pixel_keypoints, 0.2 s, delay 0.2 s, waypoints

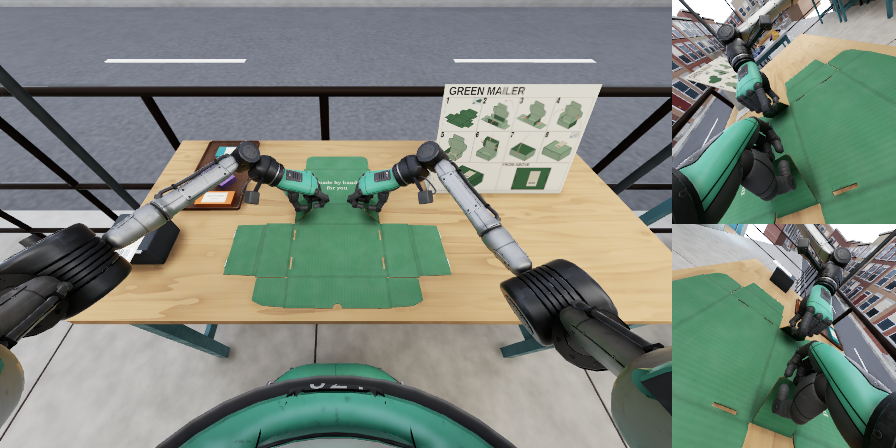R 78 -40 661, -16 57 80, -98 -17 -8, 3, tips 17 34 103, 19 60 102, 7 43 71, -10 40 62, -21 39 56. L -66 -40 661, 17 57 80, -98 17 9, 4, tips 17 -34 103, 19 -61 102, 6 -44 71, -10 -40 63, -21 -39 56. Base. Head 0 49. Camera 552, 0 -60 -80

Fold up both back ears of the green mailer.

R538442531522484524517483522t501501502i500499504m500500495r500500496l500501497 L465441531477485526488481519t500507503i498495505m500500500r500500501l500500501 B500500500
